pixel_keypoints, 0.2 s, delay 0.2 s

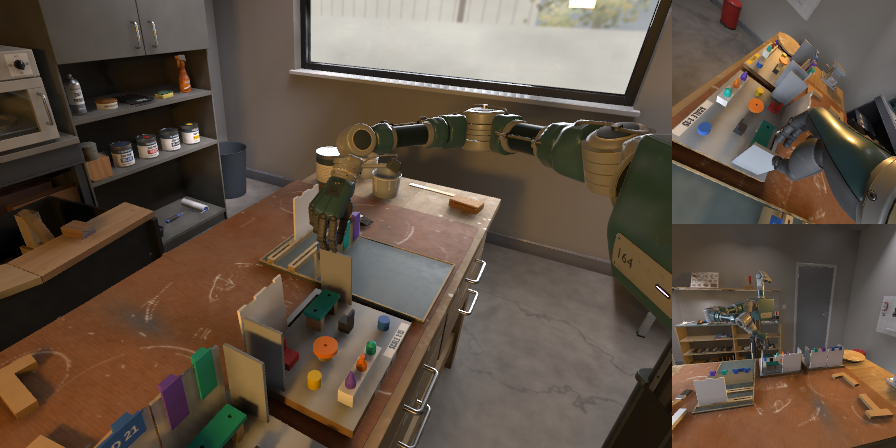R -1 40 882, -3 87 49, -50 41 -76, 19, tips 15 30 124, 23 64 125, 6 64 126, -10 40 66, -21 39 60. Base. Camera 656, 2 -87 -49

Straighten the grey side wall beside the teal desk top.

R501453505503523502496533507t500500500i500500500m500500500r500500500l500500500 B500500500
